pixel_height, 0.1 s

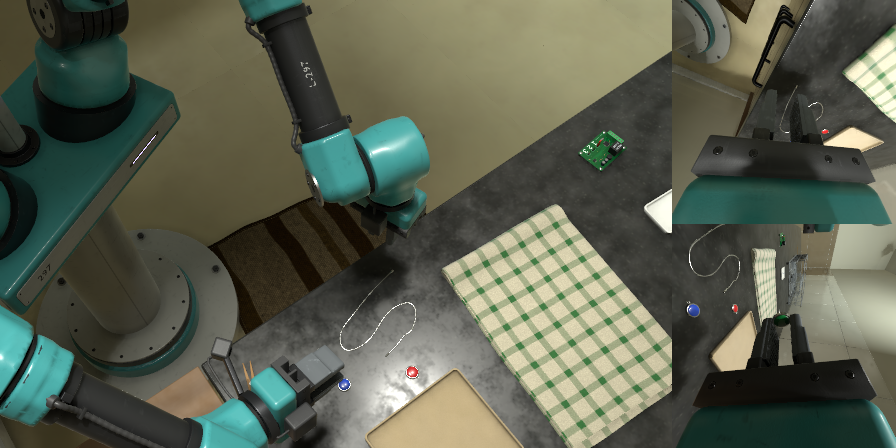R -29 938 308, 75 20 63, 5 -97 24, 18. L 55 990 540, 0 100 0, 83 0 -56, 20. Camera 1080, -2 88 48, 100 2 0

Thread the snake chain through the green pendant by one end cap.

R320371148516508496482 L386242067500513500500
